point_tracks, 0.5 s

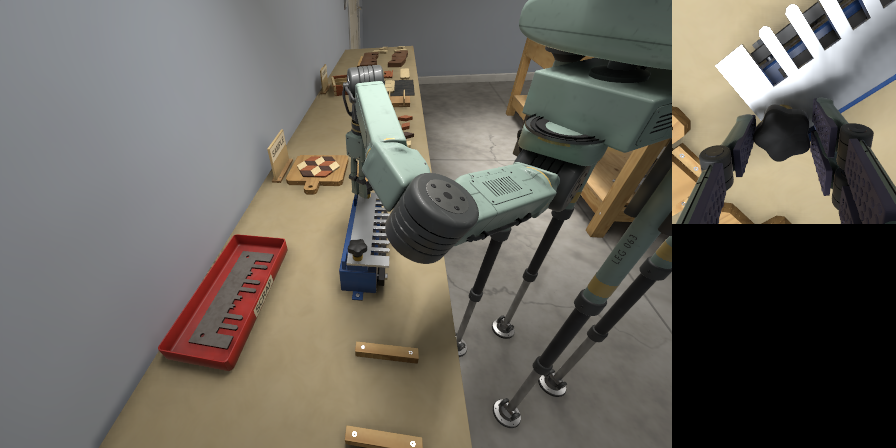R 79 -102 783, 8 76 65, -70 50 -50, 42. Base. Camera 565, -8 -76 -65
0: (364.9, 140.4, 0.705)
1: (373.1, 178.6, 0.798)
2: (357.5, 189.0, 0.767)
base: (0.000, 0.000, 0.000)

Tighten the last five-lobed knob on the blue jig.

0: (364.8, 135.7, 0.698)
1: (374.4, 174.1, 0.793)
2: (356.0, 186.0, 0.757)
